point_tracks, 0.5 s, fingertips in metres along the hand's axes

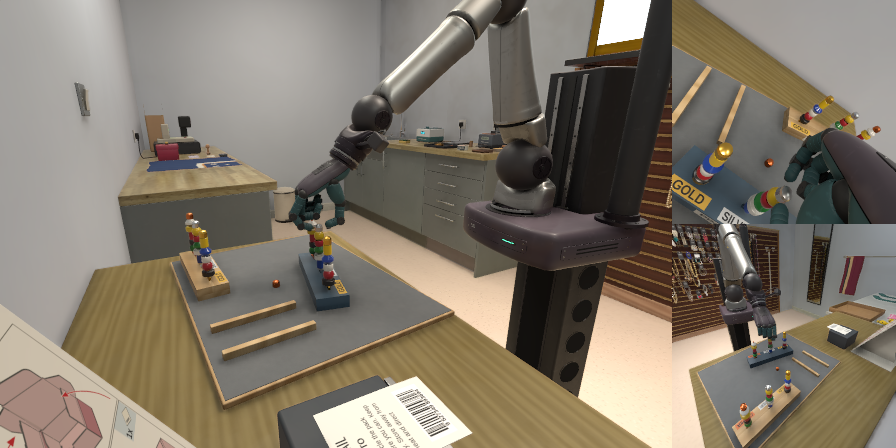R -33 13 688, 3 95 30, -96 11 -25, 12, tips 18 27 106, 17 66 108, 6 43 74, -10 40 66, -21 39 60. Base. Camera 334, -2 -96 -30
0: (315.3, 167.5, 0.651)
1: (326.1, 229.0, 0.692)
2: (309.7, 230.9, 0.684)
3 thumb: (0.018, 0.027, 0.106)
4 index: (0.017, 0.066, 0.108)
5 middle: (0.006, 0.043, 0.074)
6 ring: (-0.010, 0.040, 0.066)
7 little: (-0.021, 0.039, 0.060)
base: (0.000, 0.000, 0.000)

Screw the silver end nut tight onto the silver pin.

0: (314.5, 167.2, 0.650)
1: (322.0, 227.6, 0.699)
2: (311.5, 232.1, 0.674)
4 index: (0.017, 0.067, 0.108)
5 middle: (0.006, 0.044, 0.073)
